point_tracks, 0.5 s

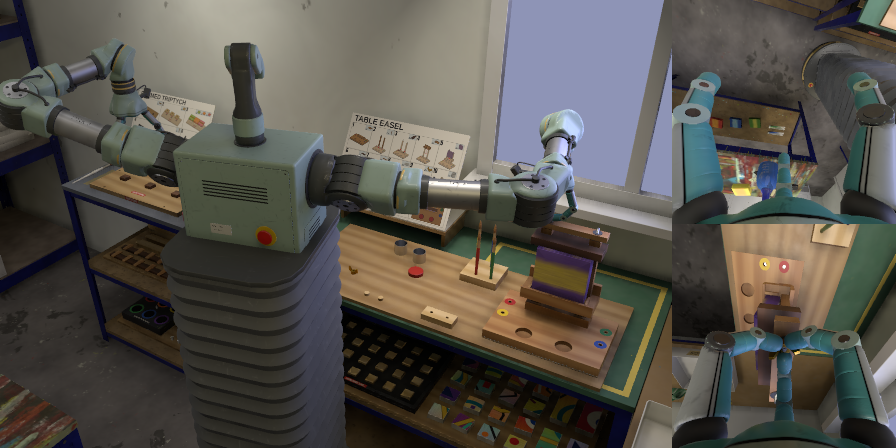R 520 -12 1619, 3 87 50, 83 -30 47, 9, tips 0 -11 132, 10 4 133, -13 8 133. L -541 -215 1778, 3 87 50, 98 -11 13, 142, tips 0 82 147, 71 -41 147, -71 -41 147. Base. Camera 1131, -3 -86 -50
0: (553.4, 174.1, 1.559)
1: (542.7, 219.9, 1.612)
2: (550.7, 216.4, 1.626)
3: (0.000, -0.011, 0.132)
4: (0.010, 0.004, 0.133)
5: (-0.013, 0.008, 0.133)
10: (126.0, 100.9, 1.718)
11: (165.1, 140.6, 1.788)
12: (103.5, 146.4, 1.767)
13: (0.000, 0.082, 0.147)
14: (0.071, -0.041, 0.147)
15: (-0.071, -0.041, 0.147)
base: (0.000, 0.000, 0.000)

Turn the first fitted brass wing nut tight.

0: (553.7, 173.5, 1.558)
1: (542.4, 219.6, 1.610)
2: (551.4, 215.7, 1.625)
3: (0.000, -0.013, 0.132)
4: (0.012, 0.005, 0.133)
5: (-0.015, 0.009, 0.133)
10: (126.0, 100.8, 1.718)
11: (165.2, 140.5, 1.788)
12: (103.6, 146.4, 1.767)
